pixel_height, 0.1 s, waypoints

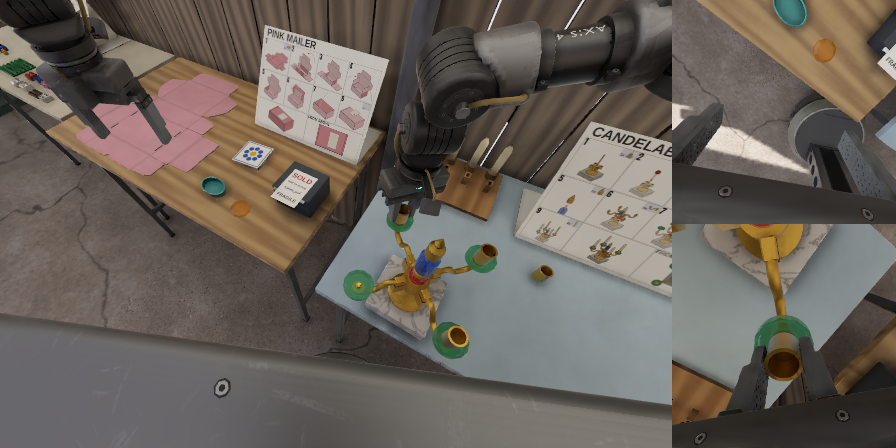R 136 457 323, 0 100 0, -96 0 -28, 29. L -366 320 402, 0 100 0, 99 0 -12, 110. Base. Camera 634, 0 84 54, 100 0 0

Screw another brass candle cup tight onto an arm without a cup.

R401212176500499500508 L131132314 B500500501
